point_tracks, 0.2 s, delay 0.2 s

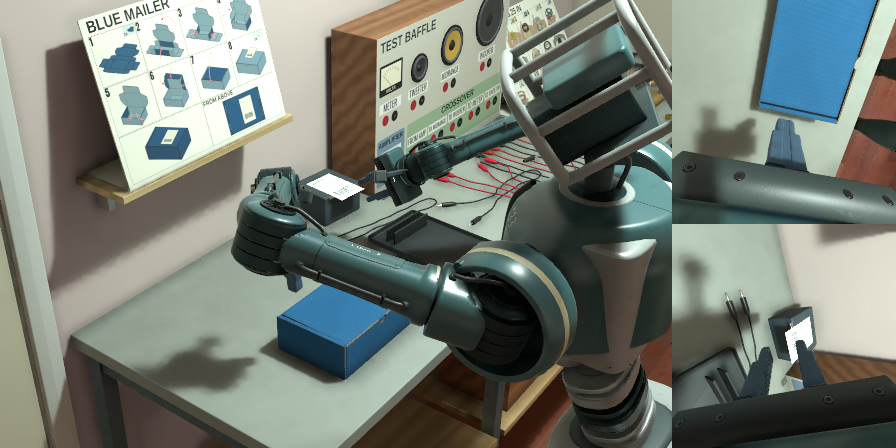R 71 -76 1976, -60 24 76, -44 -89 -7, 30. L -73 104 1614, 11 79 60, 80 29 -53, 0. Base. Camera 1858, -1 -87 -50
0: (404.7, 172.2, 1.885)
1: (373.0, 198.3, 1.978)
2: (362.7, 177.3, 1.974)
10: (284.2, 228.5, 1.542)
11: (298.2, 284.2, 1.609)
12: (289.4, 280.5, 1.619)
base: (0.000, 0.000, 0.000)

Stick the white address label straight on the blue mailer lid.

0: (406.9, 172.1, 1.940)
1: (371.9, 189.1, 2.035)
2: (364.8, 167.7, 2.026)
10: (283.8, 229.0, 1.542)
11: (297.9, 284.7, 1.609)
12: (289.1, 280.9, 1.620)
